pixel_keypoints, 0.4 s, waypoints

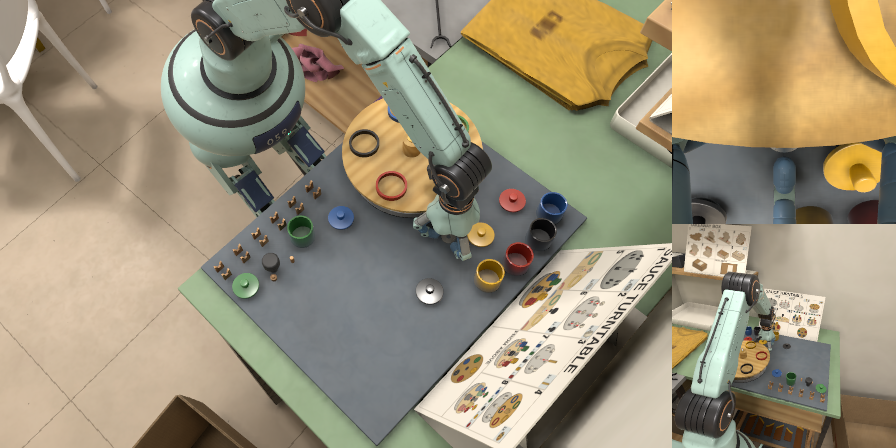R 221 26 1269, 7 45 89, 98 11 -13, 35, tips 0 -25 132, 22 13 132, -22 13 132. Base. Camera 1171, -7 -44 -89

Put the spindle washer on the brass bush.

R616476501600517500622521501t500506500i494497500m506496500
